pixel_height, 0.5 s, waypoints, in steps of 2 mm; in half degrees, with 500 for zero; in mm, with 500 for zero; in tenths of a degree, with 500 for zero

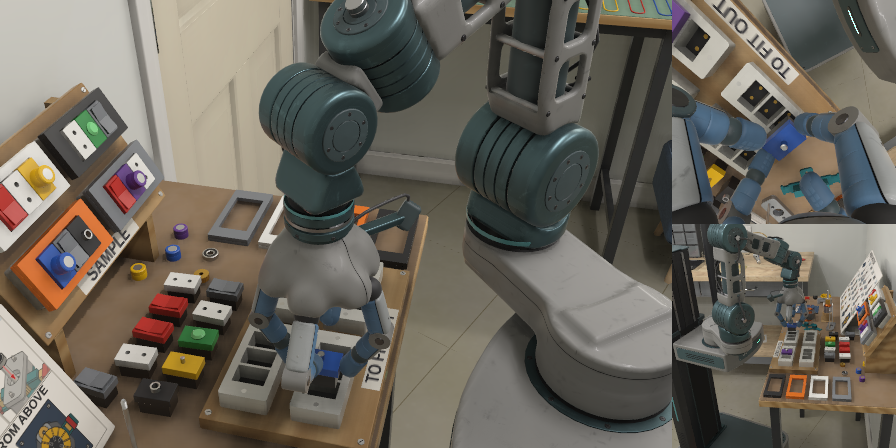R -13 516 499, 0 100 1, -23 1 -97, 48, tips 0 -33 129, 28 0 159, 0 34 127, -28 0 159. Base. Camera 1453, 0 58 81, 100 0 0

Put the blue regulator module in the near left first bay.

R320365461500500500501t500500500i494500498m500499500r507500498 B500500501
